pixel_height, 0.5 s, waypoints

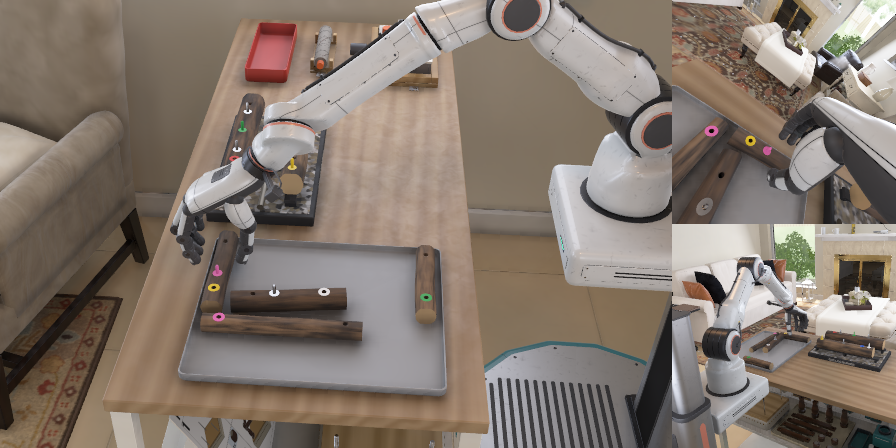R -199 1005 1247, 0 100 0, -100 0 6, 62, tips 21 25 177, 30 108 178, 6 108 178, -18 108 173, -40 111 156. Base. Camera 1072, 1 60 80, 100 -2 0

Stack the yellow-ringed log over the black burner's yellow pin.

R217252068500500500498t500502500i500498500m500498500r500498500l501499499
